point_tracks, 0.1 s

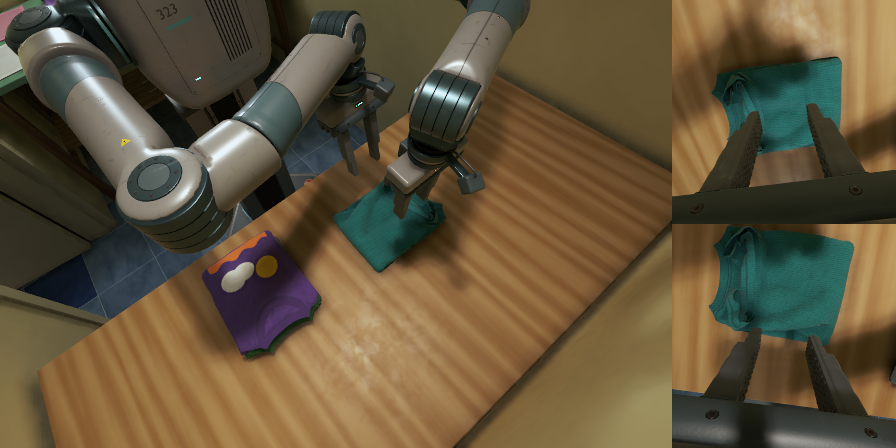R 60 -135 702, 22 58 79, -78 59 -21, 50. L 147 -42 639, 5 39 92, -78 59 -21, 50. Base. Camera 1540, -11 -47 -87
0: (352.7, 113.3, 0.607)
1: (375.0, 151.3, 0.709)
2: (350.4, 169.2, 0.694)
10: (421.8, 167.9, 0.529)
11: (396.9, 212.1, 0.632)
12: (423.1, 191.3, 0.646)
base: (0.000, 0.000, 0.000)

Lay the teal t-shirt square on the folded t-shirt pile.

0: (343.1, 126.6, 0.614)
1: (367.2, 161.6, 0.716)
2: (342.7, 179.9, 0.703)
10: (409.8, 182.6, 0.536)
11: (388.0, 223.3, 0.640)
12: (414.1, 202.2, 0.654)
